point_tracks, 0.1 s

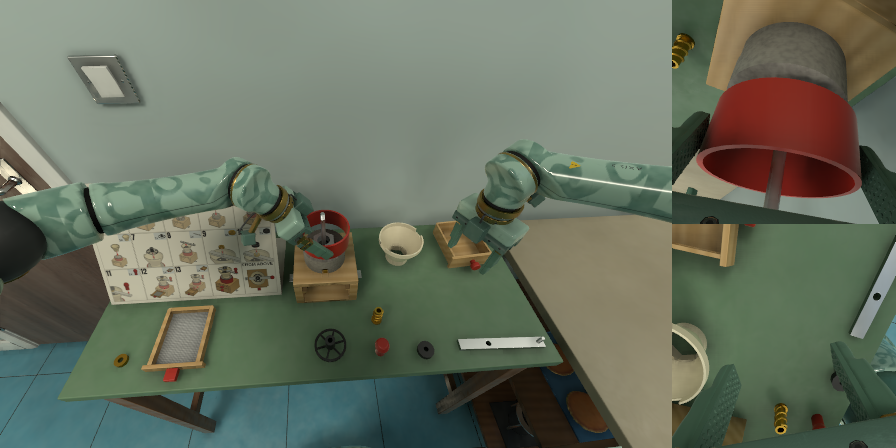R 277 63 566, -1 69 72, 55 61 -57, 70. L -39 21 606, 55 42 72, -31 -69 65, 109. Base. Camera 1438, 0 -68 -73
0: (492.8, 211.8, 0.479)
1: (450.9, 239.5, 0.591)
2: (486.8, 268.6, 0.540)
10: (280.0, 207.8, 0.520)
11: (310.3, 213.2, 0.648)
12: (326.2, 254.9, 0.564)
base: (0.000, 0.000, 0.000)

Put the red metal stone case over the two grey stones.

10: (279.2, 209.5, 0.521)
11: (312.1, 220.1, 0.636)
12: (323.0, 249.1, 0.578)
